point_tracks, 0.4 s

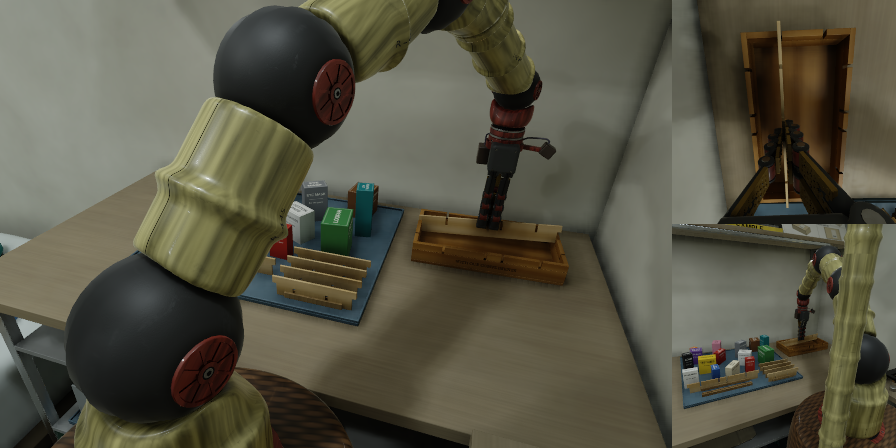R 328 -9 941, -2 88 48, -27 46 -85, 3. Base. Camera 515, 1 -87 -49
0: (498.5, 166.2, 0.883)
1: (487.2, 216.2, 0.950)
2: (487.5, 221.0, 0.931)
base: (0.000, 0.000, 0.000)

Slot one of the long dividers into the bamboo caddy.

0: (497.3, 174.8, 0.891)
1: (486.1, 224.0, 0.958)
2: (486.4, 228.4, 0.941)
